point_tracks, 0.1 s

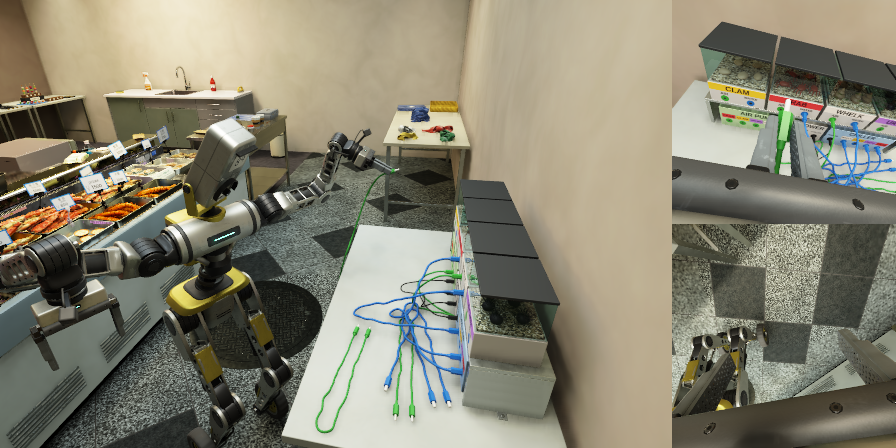R -490 240 762, 2 89 45, -68 34 -65, 110. L 190 -195 1402, 88 47 0, -24 44 -87, 14. Base. Camera 911, -2 -89 -45
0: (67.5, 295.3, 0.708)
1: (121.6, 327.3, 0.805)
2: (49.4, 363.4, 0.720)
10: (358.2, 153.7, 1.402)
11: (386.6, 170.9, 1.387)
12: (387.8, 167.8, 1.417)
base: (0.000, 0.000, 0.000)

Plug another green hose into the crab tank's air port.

10: (358.2, 153.7, 1.402)
11: (386.9, 170.2, 1.393)
12: (387.5, 168.4, 1.411)
